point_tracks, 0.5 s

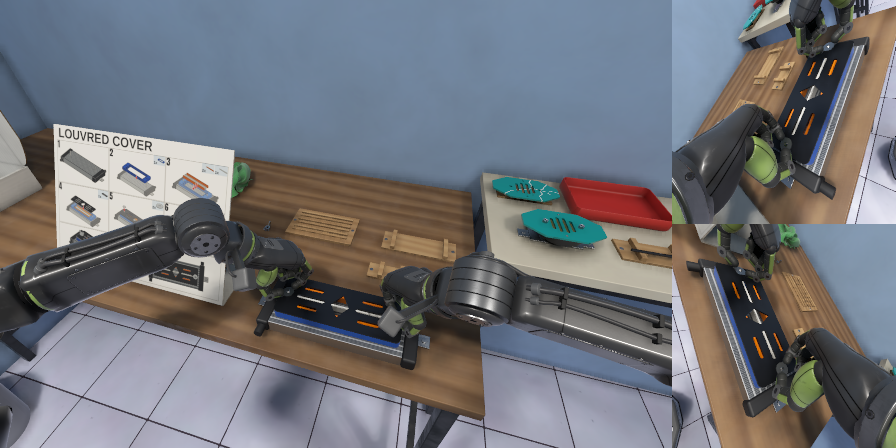R 108 164 548, 1 76 65, -40 -59 70, 7, tips 18 31 107, 18 61 109, 6 44 64, -10 41 58, -22 41 52. L -91 128 595, 1 78 62, -83 35 -43, 6, tips 17 -31 107, 18 -61 108, 6 -44 65, -10 -43 57, -22 -41 52. Base. Camera 526, 0 -77 -64
0: (406.4, 271.9, 0.470)
1: (401.1, 323.8, 0.539)
2: (392.8, 311.3, 0.558)
3: (0.018, 0.031, 0.107)
4: (0.018, 0.061, 0.109)
5: (0.006, 0.044, 0.064)
6: (-0.010, 0.041, 0.058)
7: (-0.022, 0.041, 0.052)
10: (279.6, 243.9, 0.520)
11: (280.8, 294.0, 0.590)
12: (293.3, 287.7, 0.601)
13: (0.017, -0.031, 0.107)
14: (0.018, -0.061, 0.108)
15: (0.006, -0.044, 0.065)
16: (-0.010, -0.043, 0.057)
17: (-0.022, -0.041, 0.052)
base: (0.000, 0.000, 0.000)

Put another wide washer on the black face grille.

0: (405.7, 273.8, 0.472)
1: (399.3, 323.6, 0.543)
2: (393.2, 314.4, 0.557)
3: (0.017, 0.034, 0.105)
4: (0.019, 0.056, 0.106)
6: (-0.010, 0.042, 0.058)
7: (-0.021, 0.041, 0.052)
10: (279.9, 244.9, 0.522)
11: (282.0, 294.3, 0.592)
12: (292.7, 289.0, 0.602)
13: (0.017, -0.033, 0.105)
14: (0.019, -0.056, 0.105)
15: (0.006, -0.044, 0.064)
16: (-0.011, -0.043, 0.057)
17: (-0.022, -0.042, 0.053)
